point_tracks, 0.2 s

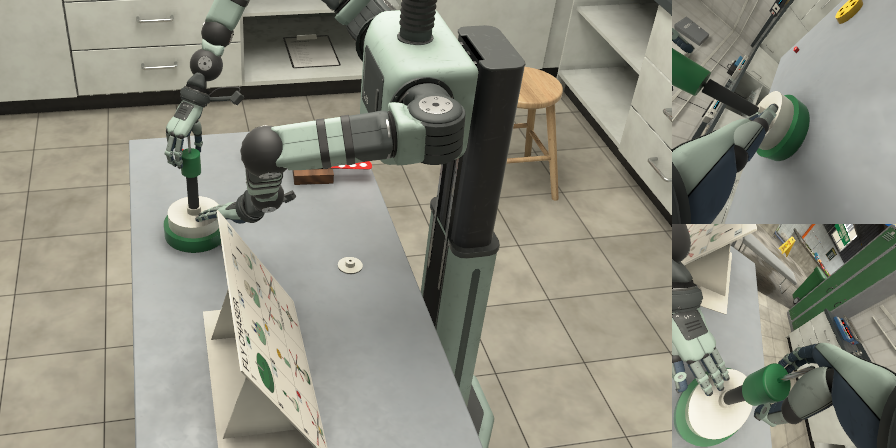R -325 -150 1927, -2 79 61, -55 50 -67, 55, tips 13 6 105, 20 73 106, 5 74 105, -8 33 55. L -230 26 1983, -10 76 64, 81 44 -40, 25, tips 47 -87 62, 23 -120 82, 3 -129 86, -15 -122 82. Base. Camera 1292, 4 -79 -61
0: (182.2, 106.7, 1.854)
1: (197.8, 147.0, 1.952)
2: (175.2, 162.4, 1.902)
3: (0.013, 0.006, 0.105)
4: (0.020, 0.073, 0.106)
5: (0.005, 0.074, 0.105)
6: (-0.008, 0.033, 0.055)
10: (234.1, 192.8, 1.907)
11: (240.3, 239.1, 1.974)
12: (225.2, 230.4, 1.992)
13: (0.047, -0.087, 0.062)
14: (0.023, -0.120, 0.082)
15: (0.003, -0.129, 0.086)
16: (-0.015, -0.122, 0.082)
base: (0.000, 0.000, 0.000)

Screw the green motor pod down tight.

0: (180.9, 107.5, 1.853)
1: (189.6, 145.9, 1.956)
2: (181.6, 164.8, 1.897)
3: (0.013, 0.005, 0.105)
10: (232.6, 197.0, 1.913)
11: (239.3, 242.6, 1.980)
12: (229.2, 237.4, 1.993)
15: (0.002, -0.104, 0.104)
16: (-0.015, -0.121, 0.082)
